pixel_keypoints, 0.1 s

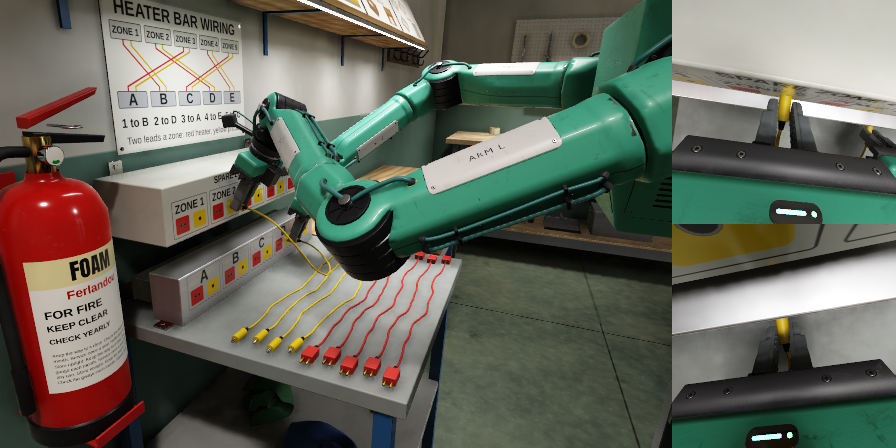R -105 32 1120, -39 82 42, 38 -27 88, 13. L -199 -43 907, -49 75 44, 38 -27 88, 14. Base. Camera 424, 3 -95 -30

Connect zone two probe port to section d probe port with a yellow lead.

R476457500454521494463513505 L427396499410464505398471492 B500500500
